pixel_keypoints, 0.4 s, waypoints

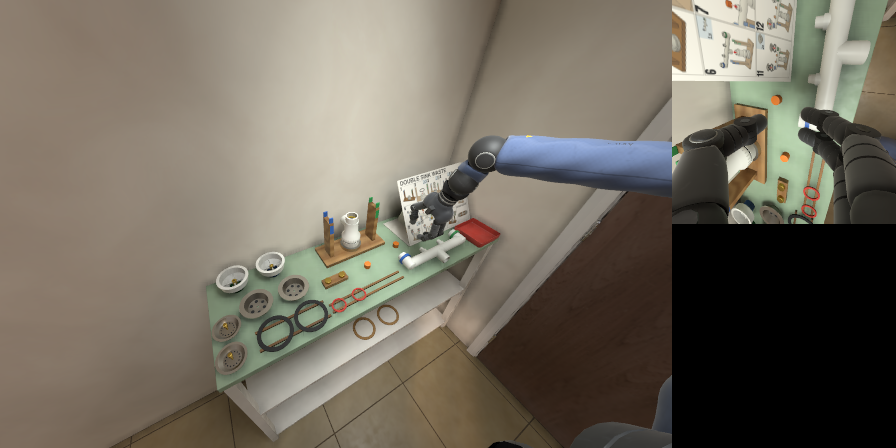R 320 14 862, -17 52 84, 45 80 -40, 42, tips 0 -34 177, 15 31 178, -15 31 178. Base. Head -8 38. Camera 716, 0 -79 -62

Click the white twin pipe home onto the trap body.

R604473500580487508595518486t500481500i500520500m500519500 B500500500 E501500
